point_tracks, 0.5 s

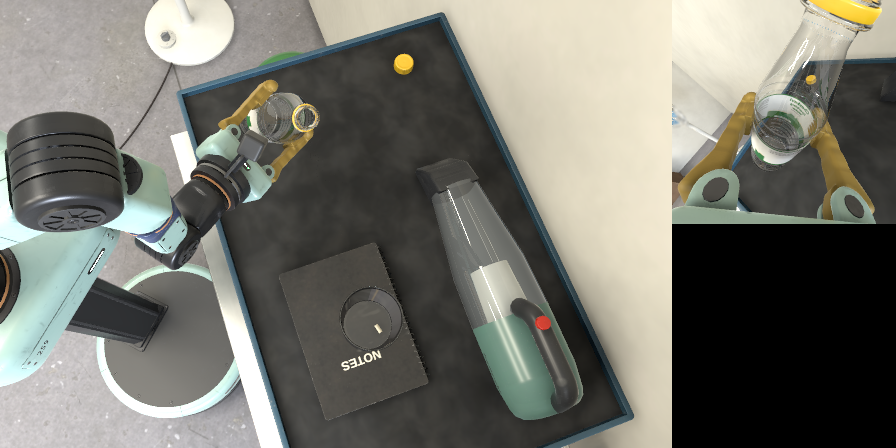R -69 -141 710, 51 -70 50, 58 71 40, 59. Camera 1750, 1 -28 -96
0: (225.4, 175.1, 0.650)
1: (262.4, 89.6, 0.694)
2: (300.3, 137.6, 0.726)

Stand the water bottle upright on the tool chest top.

0: (221.0, 160.3, 0.657)
1: (242.4, 82.7, 0.717)
2: (286.4, 113.6, 0.731)
